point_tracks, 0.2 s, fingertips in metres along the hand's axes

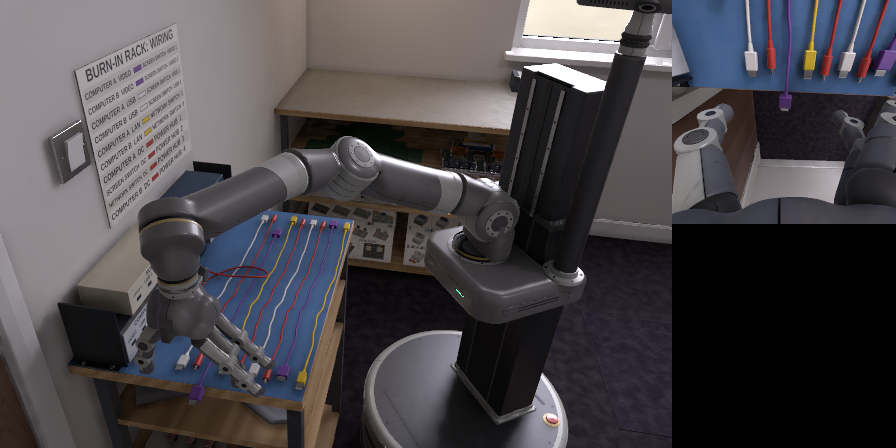R -246 249 915, -3 86 51, 98 11 -13, 139, tips 0 -83 177, 30 125 157, 0 80 179, -30 125 157. Base. Camera 756, 3 -85 -52
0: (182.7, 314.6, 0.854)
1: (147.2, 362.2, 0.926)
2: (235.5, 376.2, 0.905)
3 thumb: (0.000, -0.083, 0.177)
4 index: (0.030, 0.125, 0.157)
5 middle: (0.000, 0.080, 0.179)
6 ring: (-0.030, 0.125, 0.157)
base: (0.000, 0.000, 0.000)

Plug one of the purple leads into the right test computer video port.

0: (183.4, 313.1, 0.860)
1: (151.9, 363.5, 0.927)
2: (231.1, 375.3, 0.907)
3 thumb: (0.000, -0.075, 0.176)
4 index: (0.030, 0.124, 0.157)
5 middle: (0.000, 0.069, 0.178)
